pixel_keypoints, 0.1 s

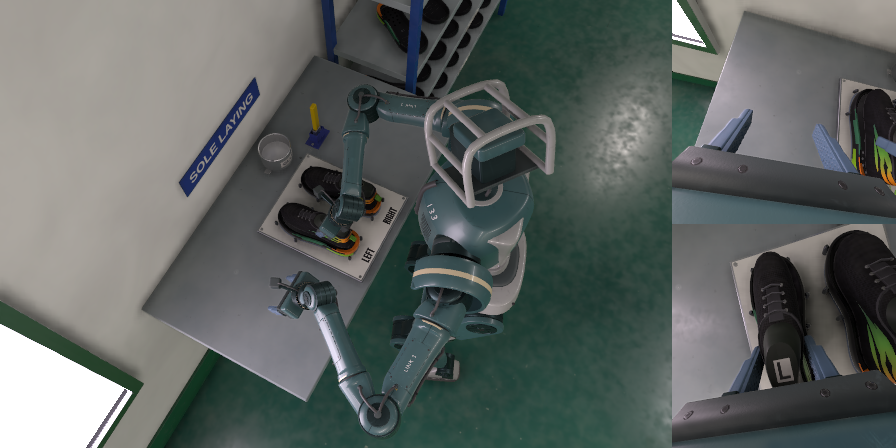R -29 2 1787, -31 20 93, 51 -79 34, 53. L -140 182 1621, -49 8 87, 48 -81 35, 82. Base. Camera 1715, -6 -43 -90

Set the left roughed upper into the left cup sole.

R503489507484516507495490505 L466604500 B500500500
